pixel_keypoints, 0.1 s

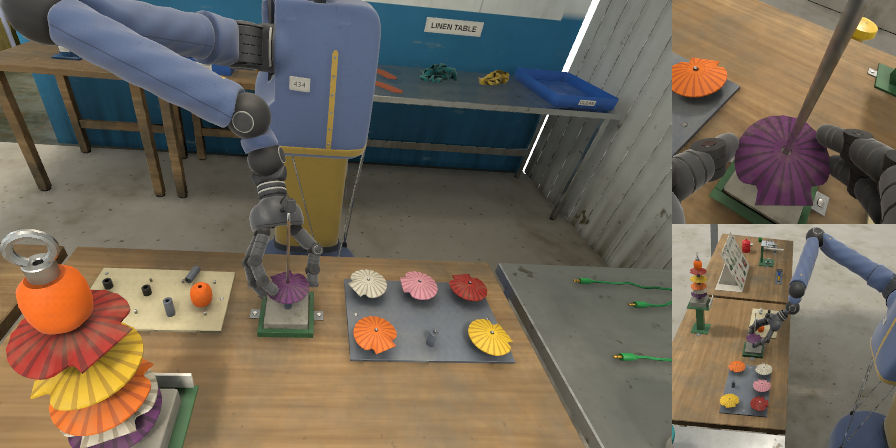R -96 117 758, 19 97 -15, -88 11 -47, 75, tips 0 -52 177, 15 39 178, -15 52 178. Base. Camera 655, 9 -80 -60

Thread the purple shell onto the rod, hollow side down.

R442510515469590511433600521t500507500i500500500m500490499 B500500500
